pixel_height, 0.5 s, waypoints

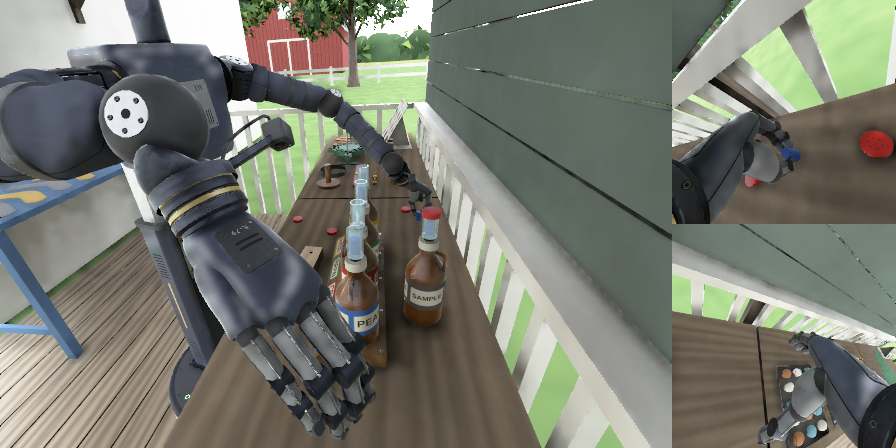R -51 236 192, 0 100 0, 76 0 -65, 96, tips 15 -26 115, 21 120 115, 4 120 116, -13 121 113, -28 116 93. L 271 525 1016, 0 100 0, -95 0 -31, 13, tips 15 -32 124, 24 -60 125, 7 -60 125, -10 -41 61, -22 -39 56. Base. Camera 583, -3 48 88, 100 6 0

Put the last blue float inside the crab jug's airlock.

R295351347t500500500m500500500r500500500l500501499 L408188198501533501487t500495498i500502500m500503499r500500500l500500500 B500500500
